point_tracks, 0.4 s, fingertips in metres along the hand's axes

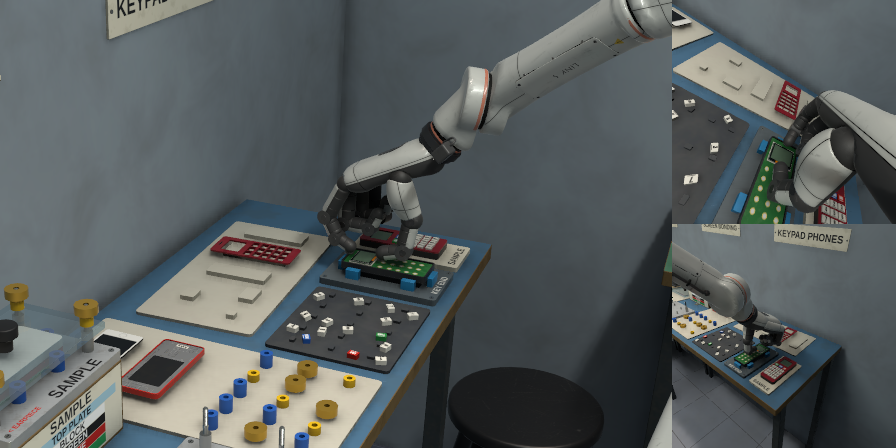R 44 49 1649, -11 94 31, -92 -22 34, 15, tips 24 41 155, 25 93 157, 9 62 104, -14 57 89, -31 56 80. Base. Camera 705, 5 -92 -38
0: (375.1, 178.3, 1.612)
1: (376.1, 259.0, 1.643)
2: (353.9, 253.5, 1.655)
3 thumb: (0.024, 0.041, 0.155)
4 index: (0.025, 0.093, 0.157)
5 middle: (0.009, 0.062, 0.104)
6 ring: (-0.014, 0.057, 0.089)
7 little: (-0.031, 0.056, 0.080)
base: (0.000, 0.000, 0.000)

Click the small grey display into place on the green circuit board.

0: (374.4, 176.8, 1.611)
1: (373.0, 255.7, 1.649)
2: (356.4, 251.5, 1.658)
3 thumb: (0.024, 0.045, 0.155)
4 index: (0.025, 0.085, 0.157)
5 middle: (0.009, 0.062, 0.105)
6 ring: (-0.014, 0.057, 0.094)
7 little: (-0.030, 0.056, 0.085)
